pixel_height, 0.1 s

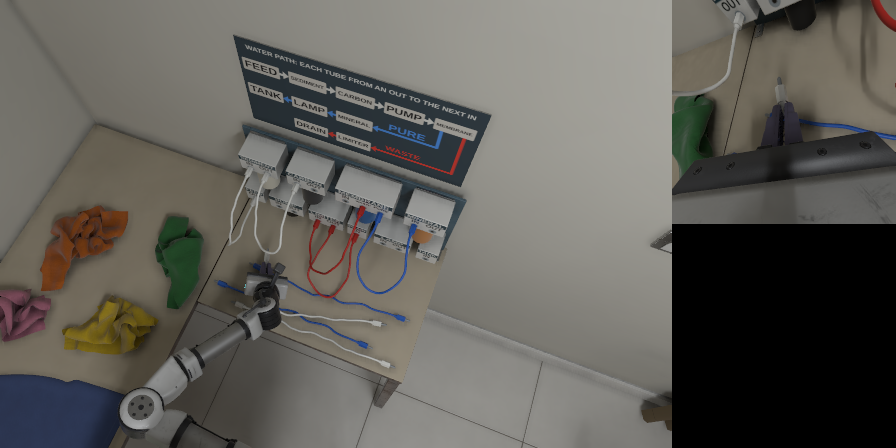R -211 1480 520, -13 62 77, 96 26 -5, 4. Base. Camera 1535, -1 91 40, 100 1 0

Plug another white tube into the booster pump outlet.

R274255061499514510496 B500500500
